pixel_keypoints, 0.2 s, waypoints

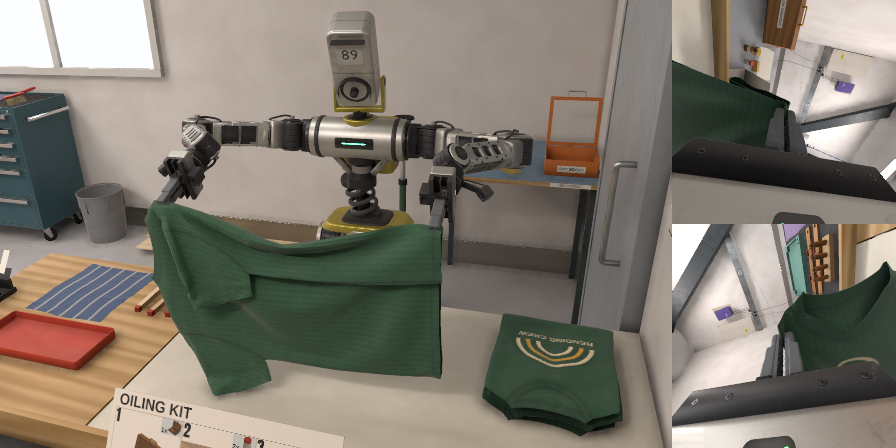R -384 -49 1325, -29 68 -67, 15 73 67, 5. L 190 6 1143, -28 68 -68, -14 -73 -67, 4. Base. Camera 1729, -4 -91 -40

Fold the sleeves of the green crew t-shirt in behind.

R359421522335469527340482531 L608449524599508534599518531
